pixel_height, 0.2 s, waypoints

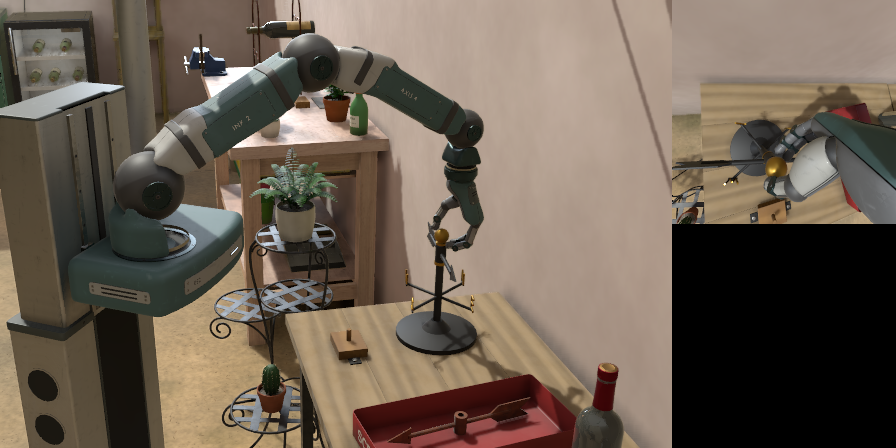R 229 657 1558, -49 80 35, 65 60 -46, 33, tips 15 23 124, 24 71 125, 7 71 125. Base. Camera 897, 0 38 93, 100 0 0

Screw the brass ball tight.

R444232240500440500499t500500500i500499500m500500500 B501500500
